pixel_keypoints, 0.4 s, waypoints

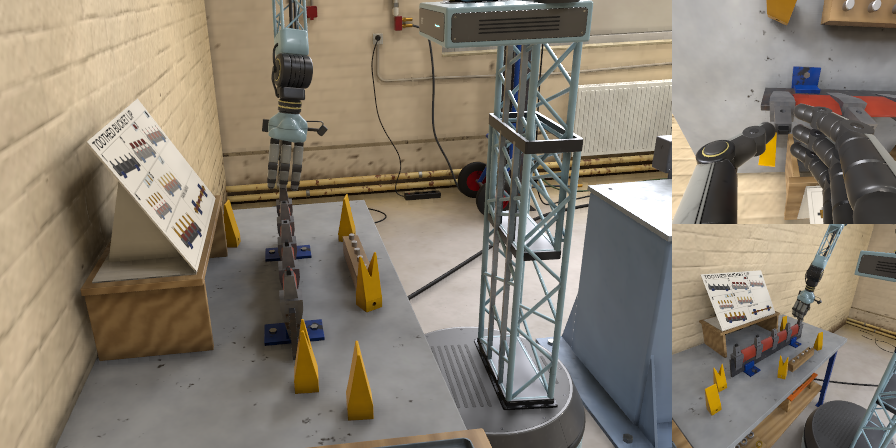R -139 -118 1567, -12 95 30, 10 31 -95, 22, tips 0 -24 176, 30 21 178, 0 22 178, -30 21 178. Camera 660, -4 -93 -37

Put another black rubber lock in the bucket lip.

R443336486440404484439407488t500499500i500499500m500500500r500500500
